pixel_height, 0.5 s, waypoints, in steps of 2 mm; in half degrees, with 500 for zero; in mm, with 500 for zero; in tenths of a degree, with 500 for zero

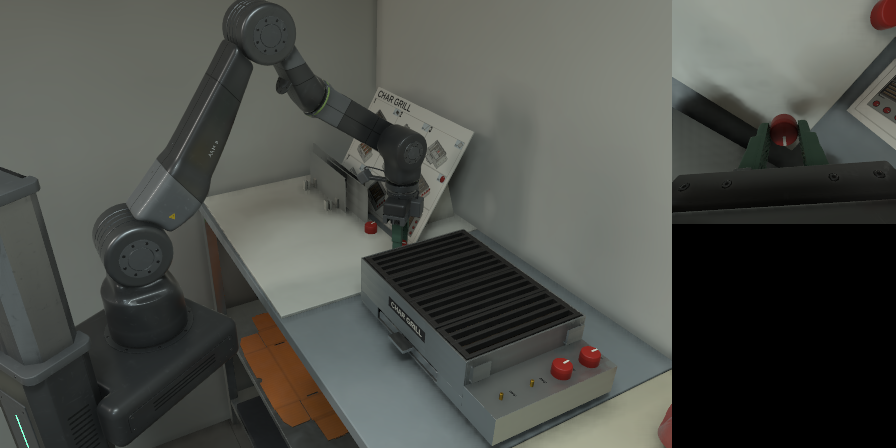R 128 674 1128, 0 100 0, 38 0 92, 31. Base. Camera 1603, -1 48 87, 100 2 0

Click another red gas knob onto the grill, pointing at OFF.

R415221508500485501469 B500500500
